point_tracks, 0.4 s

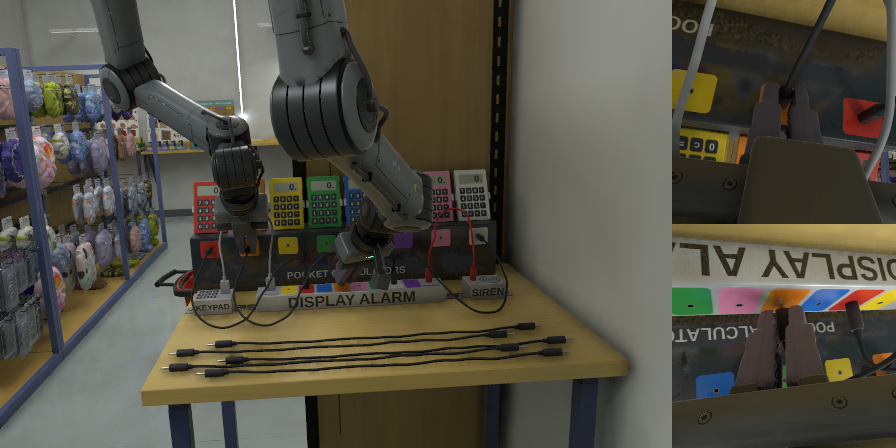R 16 97 1062, -31 57 76, -88 13 -46, 10. L -176 42 1117, -1 66 75, -100 5 -5, 10. Base. Camera 1185, -4 -98 -22
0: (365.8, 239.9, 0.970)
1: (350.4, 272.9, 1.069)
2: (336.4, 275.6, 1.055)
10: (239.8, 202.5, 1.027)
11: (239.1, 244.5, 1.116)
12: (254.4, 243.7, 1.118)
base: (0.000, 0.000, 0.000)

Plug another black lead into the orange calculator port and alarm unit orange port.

0: (365.0, 246.7, 0.972)
1: (348.1, 281.4, 1.066)
2: (338.7, 283.3, 1.057)
10: (241.0, 202.7, 1.041)
11: (242.8, 241.9, 1.134)
12: (252.7, 241.4, 1.135)
